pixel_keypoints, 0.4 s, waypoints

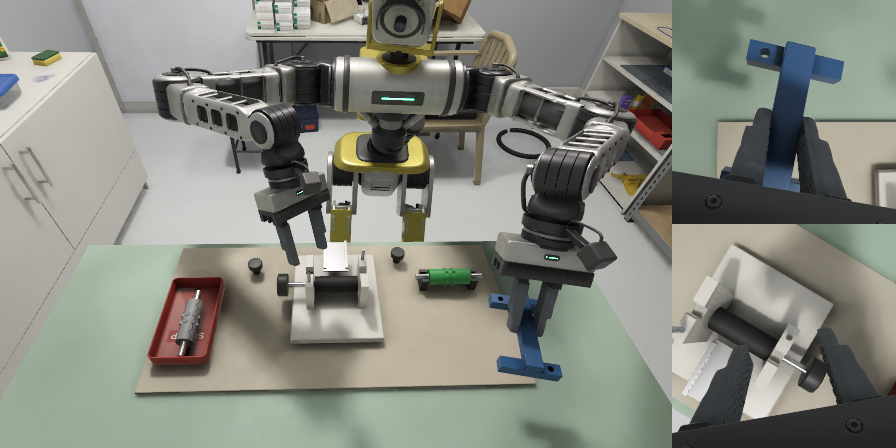R -49 43 647, 20 90 37, -71 40 -58, 52. L 263 138 529, -10 96 26, -99 -13 11, 21. Camera 1498, 2 -71 -71

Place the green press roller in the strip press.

R531435544555506561547541542 L708524500680645497695649502
